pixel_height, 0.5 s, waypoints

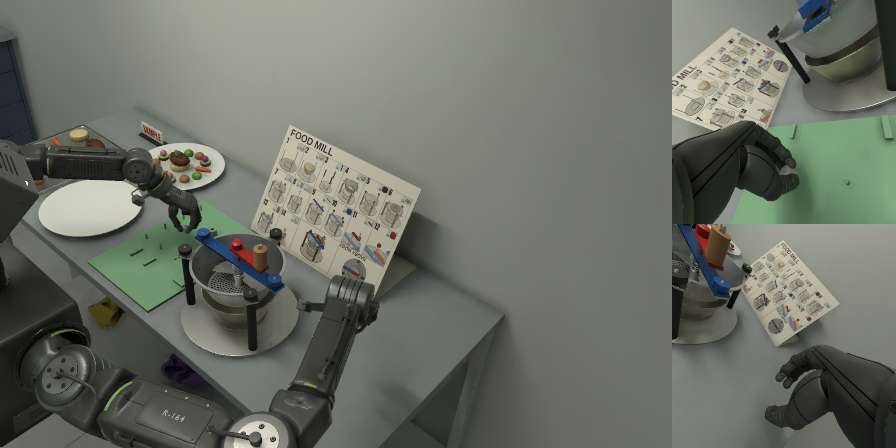R 71 876 823, -1 100 0, 27 0 96, 30, tips 12 18 105, 20 60 106, 6 60 106, -8 34 55, -18 33 50. L -326 986 1256, 0 100 0, -100 0 -7, 7, tips 13 -27 104, 19 -44 105, 5 -49 106, -8 -34 51, -18 -33 46. Base. Camera 1063, 3 60 80, 100 -5 0

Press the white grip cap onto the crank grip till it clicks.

R349330187500499499499t500500500m500500500r500500499l500500499 L207211199499499499493t500489497i500503499m500508497r500499497l500498498 B500500500
